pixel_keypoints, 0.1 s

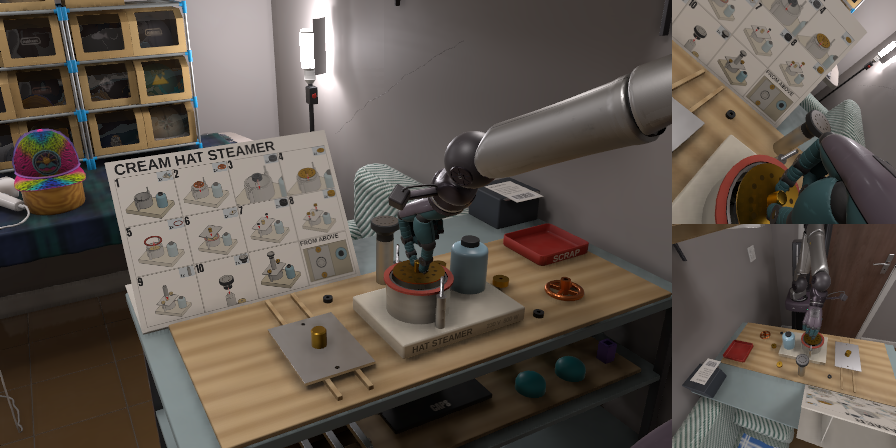R 135 61 1006, 8 89 44, -45 -36 81, 3, tips 15 34 125, 16 59 126, 6 44 67, -10 41 60, -21 41 54. Base. Camera 586, -2 -92 -40

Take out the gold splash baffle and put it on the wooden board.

R577428489582535491575528487t500508498i501493498m500500500r500500500l500500500 B500500500
